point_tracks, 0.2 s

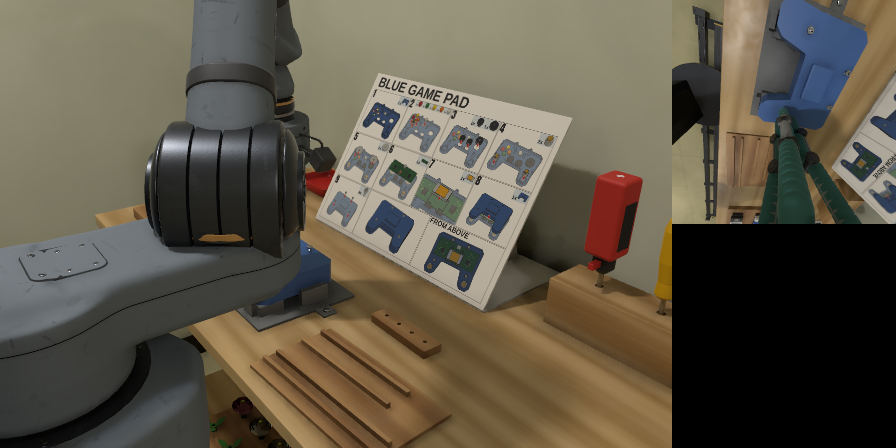R -83 42 894, 1 91 41, -6 -41 91, 8. Base. Camera 486, 0 -91 -41
0: (272.5, 173.3, 0.845)
1: (276.5, 257.3, 0.881)
2: (276.9, 248.4, 0.907)
base: (0.000, 0.000, 0.000)

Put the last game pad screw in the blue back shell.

0: (271.8, 177.6, 0.848)
1: (275.8, 260.8, 0.886)
2: (276.1, 252.5, 0.910)
